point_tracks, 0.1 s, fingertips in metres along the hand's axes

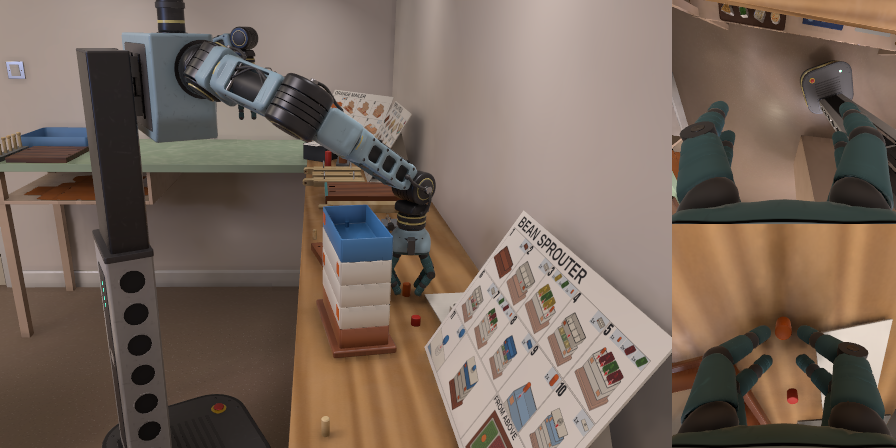R 153 131 1196, -1 95 33, 100 4 -8, 27, tips 19 -21 131, 19 22 131, -19 22 131, -19 -21 131. L -277 -349 1749, -1 94 33, 16 33 -93, 112, tips 19 66 131, 19 -66 131, -19 -66 131, -19 66 131. Base. Camera 543, 1 -95 -32
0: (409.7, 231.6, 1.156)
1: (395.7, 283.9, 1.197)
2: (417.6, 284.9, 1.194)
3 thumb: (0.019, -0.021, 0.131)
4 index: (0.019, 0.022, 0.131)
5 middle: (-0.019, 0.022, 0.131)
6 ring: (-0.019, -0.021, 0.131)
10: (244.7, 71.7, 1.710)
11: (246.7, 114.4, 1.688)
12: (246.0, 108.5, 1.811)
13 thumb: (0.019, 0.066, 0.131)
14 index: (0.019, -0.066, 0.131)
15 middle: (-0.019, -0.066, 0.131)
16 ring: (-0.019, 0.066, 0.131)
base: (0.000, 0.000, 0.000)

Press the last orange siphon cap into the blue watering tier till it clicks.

0: (409.6, 234.5, 1.159)
1: (398.2, 286.7, 1.200)
2: (415.1, 287.4, 1.197)
3 thumb: (0.019, -0.015, 0.131)
4 index: (0.019, 0.016, 0.131)
5 middle: (-0.019, 0.017, 0.131)
6 ring: (-0.019, -0.017, 0.131)
10: (244.7, 71.7, 1.710)
11: (246.6, 114.4, 1.688)
12: (245.9, 108.5, 1.811)
